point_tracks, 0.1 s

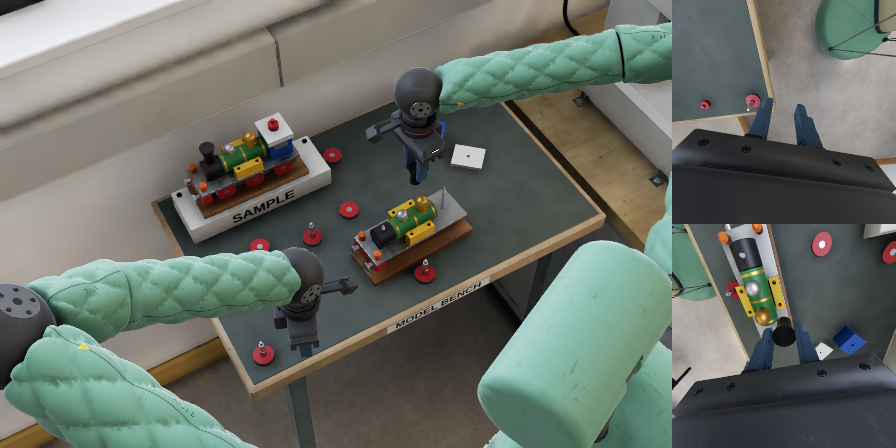R 154 -107 1751, 4 59 81, -52 -68 52, 29. L -54 201 1562, 4 58 81, 12 80 -58, 31. Base. Camera 1552, -4 -59 -81
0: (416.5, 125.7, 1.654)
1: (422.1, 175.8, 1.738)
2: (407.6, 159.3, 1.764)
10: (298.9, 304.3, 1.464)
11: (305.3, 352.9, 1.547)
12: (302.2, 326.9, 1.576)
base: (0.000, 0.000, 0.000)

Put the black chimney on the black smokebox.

0: (398.1, 145.2, 1.632)
1: (404.3, 193.1, 1.719)
2: (390.5, 179.7, 1.740)
10: (298.5, 304.4, 1.464)
11: (304.9, 353.0, 1.547)
12: (301.8, 327.0, 1.577)
